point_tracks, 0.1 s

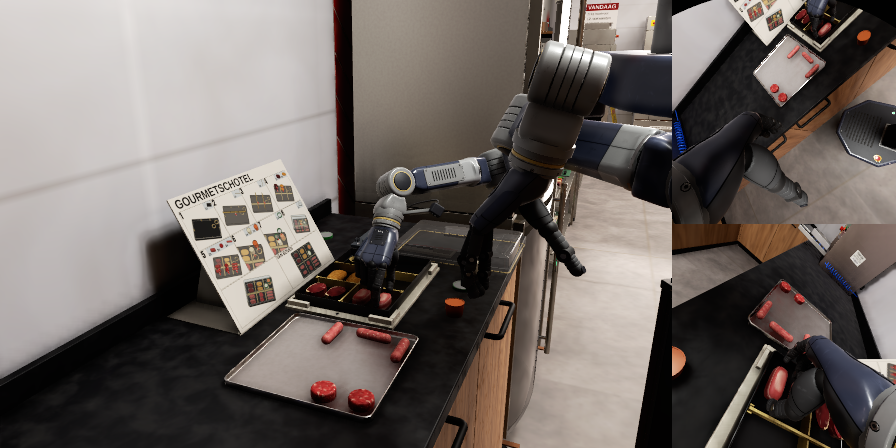R 99 147 1158, 3 95 31, -44 29 -85, 42, tips 15 9 124, 15 87 125, 6 44 74, -10 40 66, -22 39 60. L 232 63 676, 34 94 10, 78 -23 -58, 96, tips 15 12 123, 21 -106 124, 4 -106 125, -13 -107 122, -28 -104 102. Base. Camera 549, -3 -95 -31
0: (381.8, 239.1, 1.121)
1: (387.3, 287.1, 1.185)
2: (376.6, 298.9, 1.132)
3: (0.015, 0.009, 0.124)
4: (0.015, 0.087, 0.125)
5: (0.006, 0.044, 0.074)
6: (-0.010, 0.040, 0.066)
7: (-0.022, 0.039, 0.060)
10: (493.8, 181.9, 0.664)
11: (573.5, 265.7, 0.642)
12: (480.2, 282.0, 0.709)
13: (0.015, 0.012, 0.123)
14: (0.021, -0.106, 0.124)
15: (0.004, -0.106, 0.125)
16: (-0.013, -0.107, 0.122)
17: (-0.028, -0.104, 0.102)
base: (0.000, 0.000, 0.000)

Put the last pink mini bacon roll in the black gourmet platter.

0: (380.9, 233.1, 1.106)
1: (386.8, 282.1, 1.169)
2: (375.6, 293.8, 1.117)
3: (0.015, 0.008, 0.124)
4: (0.016, 0.087, 0.125)
5: (0.006, 0.044, 0.073)
7: (-0.021, 0.040, 0.059)
10: (494.2, 181.8, 0.664)
11: (573.9, 265.6, 0.642)
12: (480.5, 281.9, 0.709)
